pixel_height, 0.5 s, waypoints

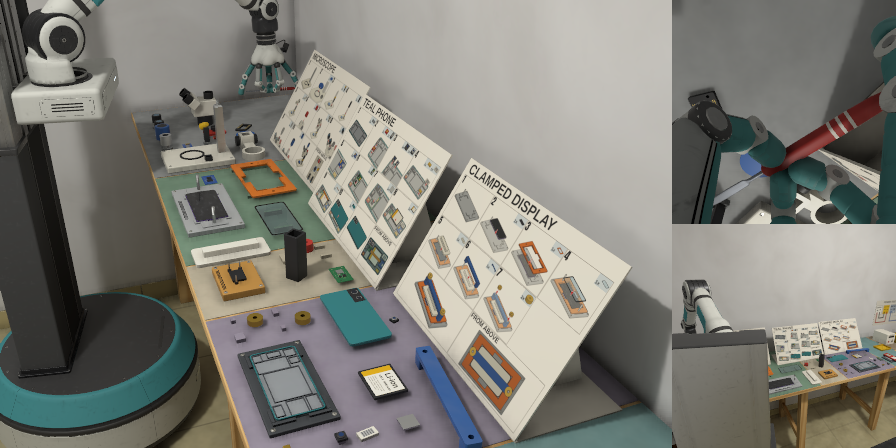R -209 622 2105, 3 100 -2, 10 -2 -100, 7, tips 0 -12 131, 90 -29 145, 7 8 131, -7 8 131, -90 -29 145. Base. Camera 747, 0 46 89, 100 1 0

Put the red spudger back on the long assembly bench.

R284115040503514504493t500514491i500500500m495485486r504484485l500500500 B500500500
